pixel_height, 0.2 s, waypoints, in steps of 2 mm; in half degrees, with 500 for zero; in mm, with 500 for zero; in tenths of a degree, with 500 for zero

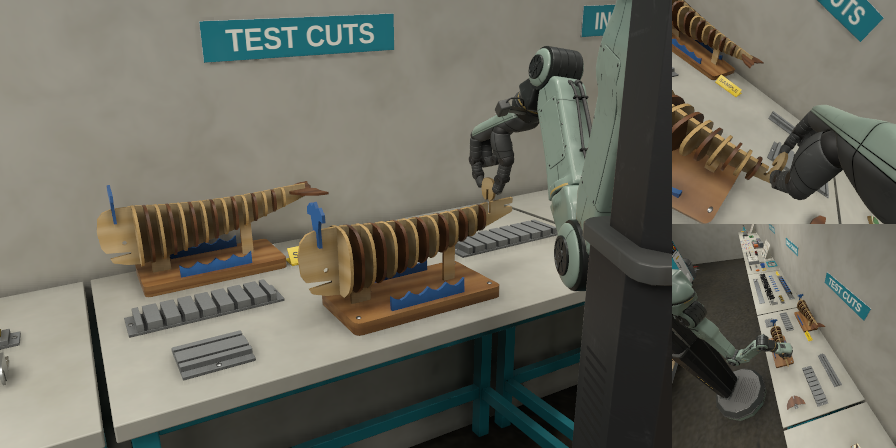R 291 296 1131, -3 100 6, -41 -7 91, 17, tips 20 31 148, 21 80 149, 8 54 76, -14 51 67. Base. Camera 1307, -2 31 95, 100 5 0

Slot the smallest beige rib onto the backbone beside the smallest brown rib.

R489186501500501500485t503523493i504478493m500500500r500500500 B500500500
